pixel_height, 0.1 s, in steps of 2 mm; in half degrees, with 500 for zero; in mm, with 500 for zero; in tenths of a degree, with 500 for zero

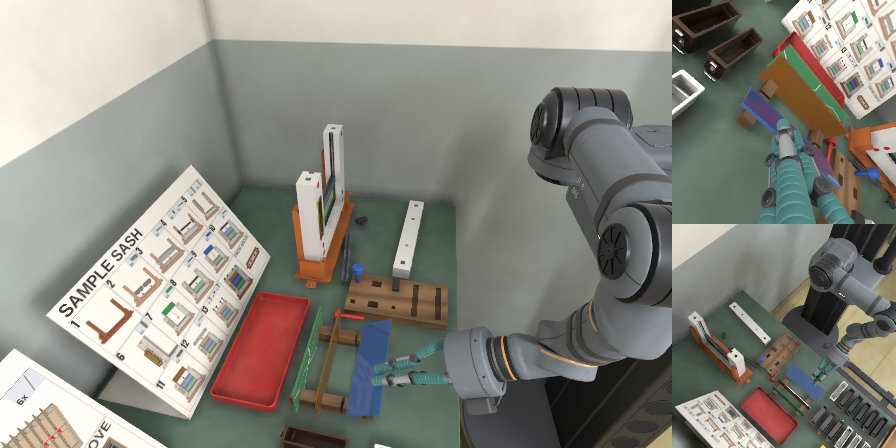R 59 647 359, -82 55 18, -53 -84 12, 10. Base. Camera 1468, -2 64 77, 100 3 0

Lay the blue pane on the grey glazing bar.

R381374414500500499490 B500500500
